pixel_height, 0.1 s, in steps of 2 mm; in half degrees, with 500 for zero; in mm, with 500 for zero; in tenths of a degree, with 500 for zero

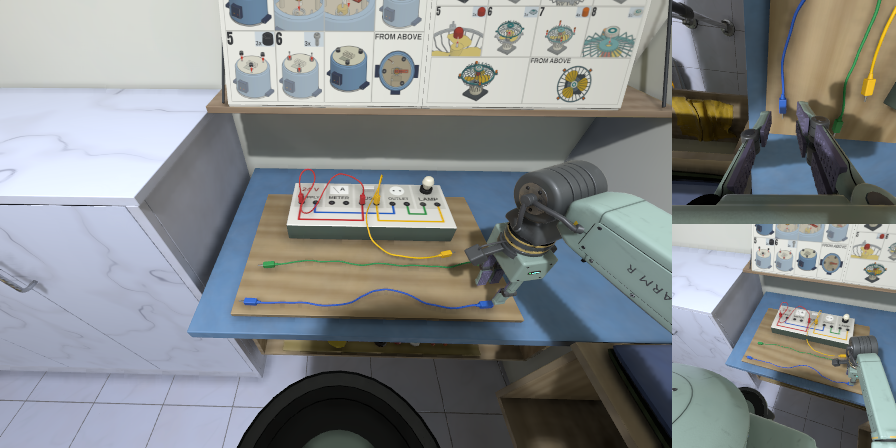R 311 456 269, 12 99 3, -9 -2 100, 32. Base. Camera 1347, 0 72 70, 100 0 0

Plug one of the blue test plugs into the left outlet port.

R493287444500500500500
